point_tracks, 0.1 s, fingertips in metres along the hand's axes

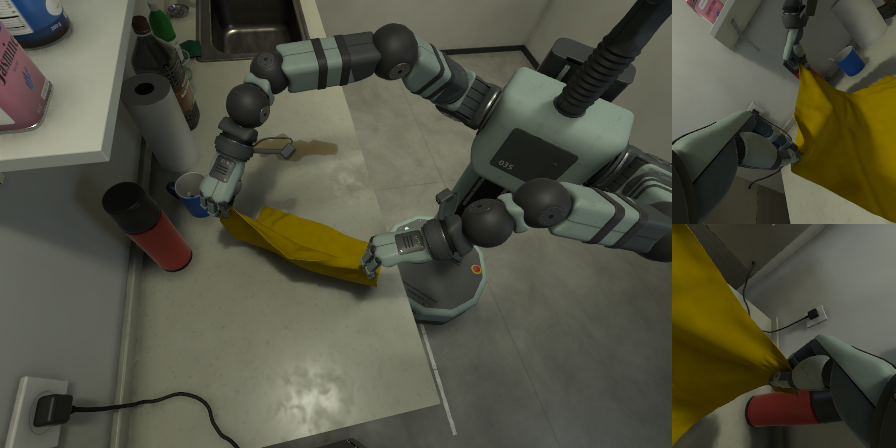R -210 -21 624, -25 57 79, -32 72 -62, 0, tips 11 33 106, 15 42 105, 3 39 106, -11 38 102. L 60 68 578, -38 50 78, 91 8 40, 0, tips 12 -31 106, 17 -42 105, 4 -40 106, -10 -38 102. Camera 755, 7 -49 -87
0: (223.7, 167.7, 0.529)
1: (227.3, 208.1, 0.630)
2: (221.7, 215.4, 0.617)
3 thumb: (0.011, 0.033, 0.106)
4 index: (0.015, 0.042, 0.105)
5 middle: (0.003, 0.039, 0.106)
6 ring: (-0.011, 0.038, 0.102)
10: (406.6, 228.3, 0.485)
11: (373.9, 261.7, 0.582)
12: (364.0, 261.3, 0.574)
13 thumb: (0.012, -0.031, 0.106)
14 index: (0.017, -0.042, 0.105)
15 middle: (0.004, -0.040, 0.106)
16 ring: (-0.010, -0.038, 0.102)

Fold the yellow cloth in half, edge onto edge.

0: (223.4, 186.8, 0.551)
1: (225.6, 224.8, 0.648)
2: (220.0, 231.9, 0.635)
3 thumb: (0.014, 0.053, 0.098)
4 index: (0.017, 0.029, 0.100)
5 middle: (0.004, 0.034, 0.103)
10: (398.9, 248.1, 0.504)
11: (367.7, 277.6, 0.601)
12: (358.1, 277.5, 0.592)
13 thumb: (0.014, -0.049, 0.100)
14 index: (0.016, -0.033, 0.103)
15 middle: (0.004, -0.035, 0.104)
16 ring: (-0.010, -0.039, 0.102)
